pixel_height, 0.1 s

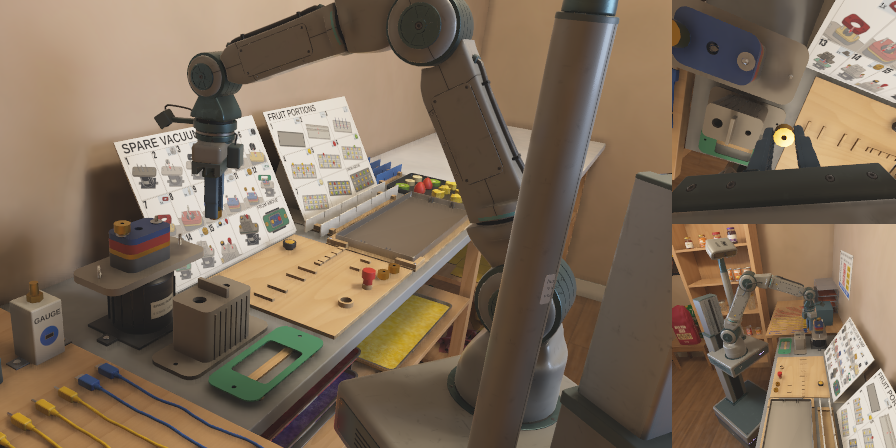R -176 363 986, 0 100 0, 7 0 100, 24. Base. Camera 563, 3 35 93, 100 -9 0

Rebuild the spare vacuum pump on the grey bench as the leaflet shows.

R184198217499467501476 B500500500
